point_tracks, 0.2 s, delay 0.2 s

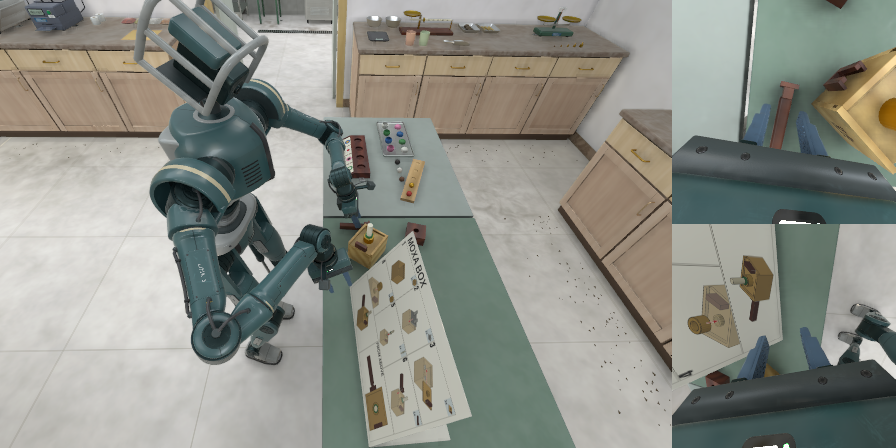R 11 174 906, 29 67 69, -93 36 4, 44. L 80 -14 1161, 31 65 69, -5 74 -67, 37. Base. Camera 894, 2 -67 -74
0: (325.7, 259.1, 0.824)
1: (349.2, 279.8, 0.904)
2: (328.3, 287.8, 0.907)
10: (347.4, 195.8, 1.078)
11: (356.6, 224.9, 1.142)
12: (356.7, 213.5, 1.181)
base: (0.000, 0.000, 0.000)

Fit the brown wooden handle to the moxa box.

0: (325.7, 259.1, 0.823)
1: (349.2, 279.8, 0.904)
2: (328.2, 287.8, 0.907)
10: (350.1, 202.4, 1.099)
11: (358.9, 230.5, 1.163)
12: (358.9, 219.2, 1.202)
